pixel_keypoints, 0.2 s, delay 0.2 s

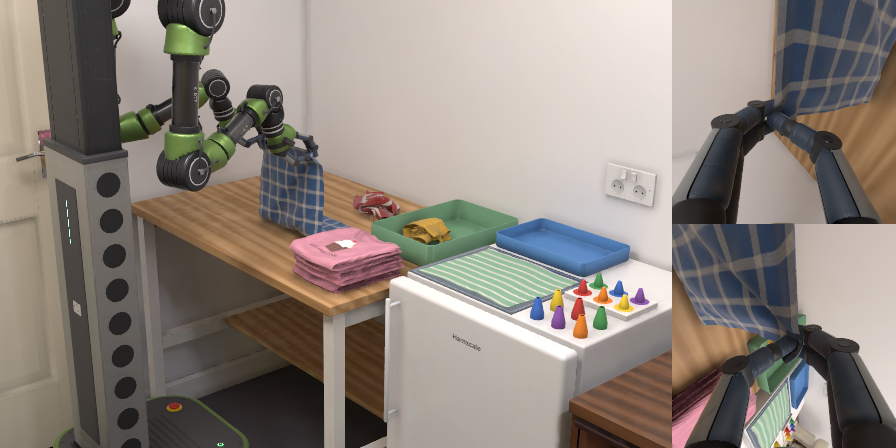R -75 -188 2666, 64 36 68, 43 -90 7, 0, tips 0 4 141, 12 11 146, -12 12 146. L -227 -251 2845, 65 36 67, -44 90 -6, 0, tips 0 -9 139, 12 -11 148, -12 -11 147. Base. Camera 956, 0 -94 -33

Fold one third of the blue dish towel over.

R467375520493406520496397520t500521485i500475487m500475487 L418350519443381519446372519t500482486i500526485m500527485 B500500500
